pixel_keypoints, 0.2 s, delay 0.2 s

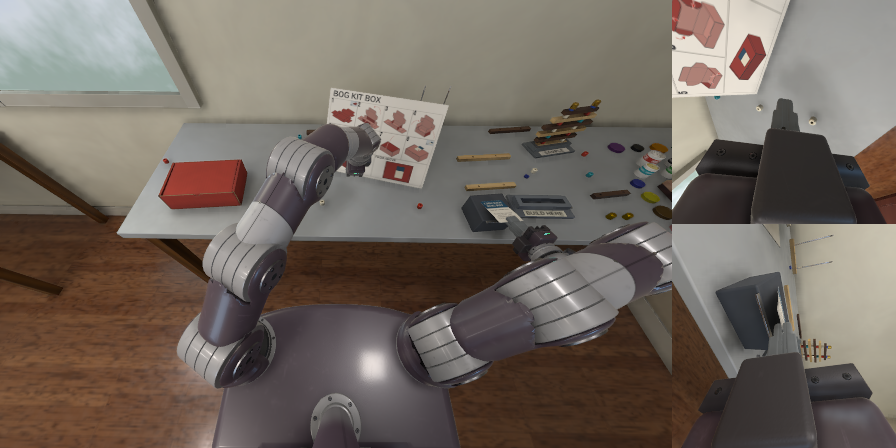R 547 -9 732, -9 -66 74, -3 -75 -67, 0. L 49 -186 808, -10 10 99, 0 99 -10, 0. Base. Head 0 57. Camera 719, 0 -54 -84

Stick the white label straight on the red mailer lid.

R721529408685491428690480418 L514388447510420452510412455 B500500500
